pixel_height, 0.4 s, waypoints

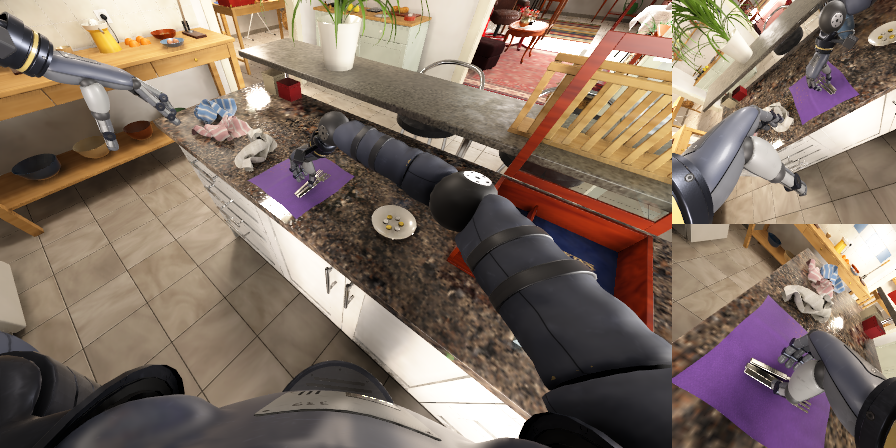R -96 459 534, 0 100 0, -79 0 61, 27, tips 15 26 124, 21 68 125, 4 68 126, -12 68 121, -28 70 109. L -373 230 414, 0 100 0, -60 0 -80, 96, tips 15 12 123, 21 -106 124, 4 -106 125, -13 -107 122, -28 -104 102. Base. Head 6 52. Camera 484, 0 78 62, 100 0 0

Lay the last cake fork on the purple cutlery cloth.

R304179027500500500501t500500500i500500500m500500500r500500500l500500500 L144130254 B500500500 E499500
